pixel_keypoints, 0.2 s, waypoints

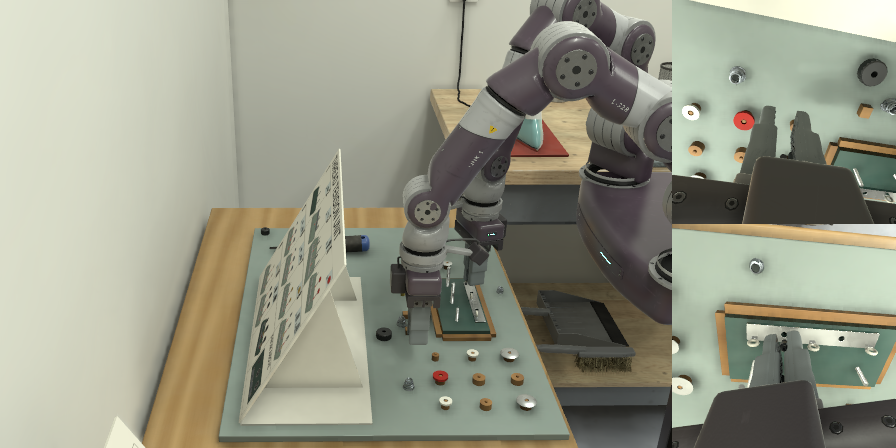R 248 93 1432, -1 90 44, 28 43 -86, 8. L 128 169 1247, -1 90 44, -1 -44 90, 17. Base. Camera 781, 0 -90 -44

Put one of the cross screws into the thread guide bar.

R640495503633580501637588505 L584559500579650500581669500 B500500500
